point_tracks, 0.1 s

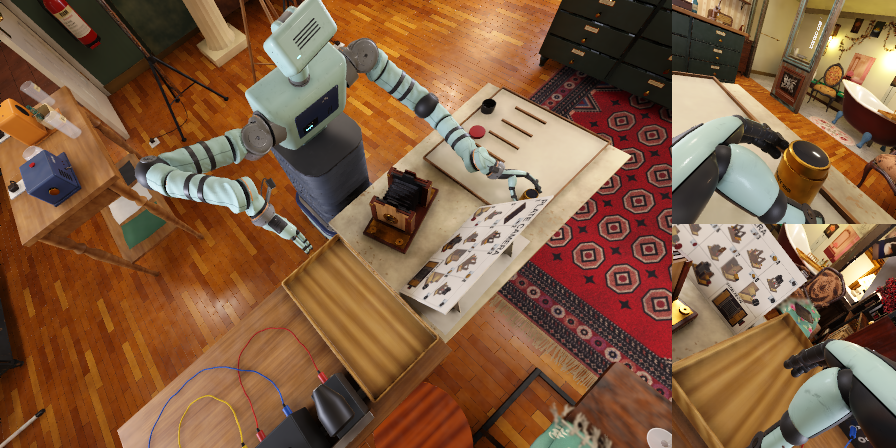R -112 41 840, 20 40 89, 76 51 -40, 81, tips 13 -10 103, 18 89 104, 3 90 105. L 640 -96 1007, 40 92 -3, -92 40 2, 66, tips 13 0 105, 20 -79 106, 5 -78 105. Base. Camera 1037, -20 -40 -89
0: (279.5, 220.2, 0.733)
1: (282.7, 228.4, 0.860)
2: (308.1, 247.6, 0.820)
3: (0.013, -0.010, 0.103)
4: (0.018, 0.089, 0.104)
5: (0.003, 0.090, 0.105)
10: (510.8, 161.7, 1.010)
11: (513.7, 199.4, 1.008)
12: (537.7, 189.1, 1.006)
13: (0.013, 0.000, 0.105)
14: (0.020, -0.079, 0.106)
15: (0.005, -0.078, 0.105)
base: (0.000, 0.000, 0.000)

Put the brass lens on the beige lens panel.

0: (279.5, 220.2, 0.733)
1: (282.7, 228.4, 0.860)
2: (308.0, 247.6, 0.820)
10: (511.6, 163.2, 1.010)
11: (514.5, 201.0, 1.007)
12: (538.4, 190.6, 1.005)
